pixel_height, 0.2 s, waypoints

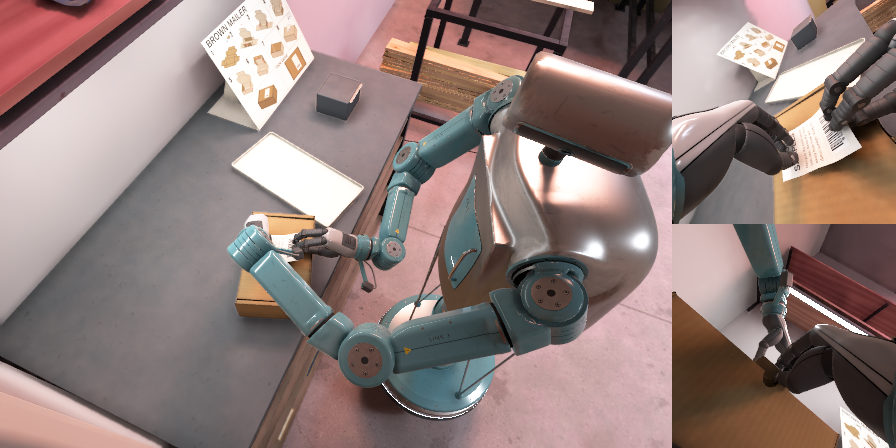R -45 858 506, -94 34 6, -35 -94 0, 0, tips 16 42 123, 21 52 124, 4 52 125. L -129 862 508, -1 100 7, 21 7 -97, 11, tips 16 -34 124, 21 -60 126, 4 -60 126. Base. Camera 957, 4 83 55, 100 -5 0

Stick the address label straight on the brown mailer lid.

R295244102499500484501t501503499i500498499m500499499 L263247083501499499501t498502502i500500500m500499500 B500500500
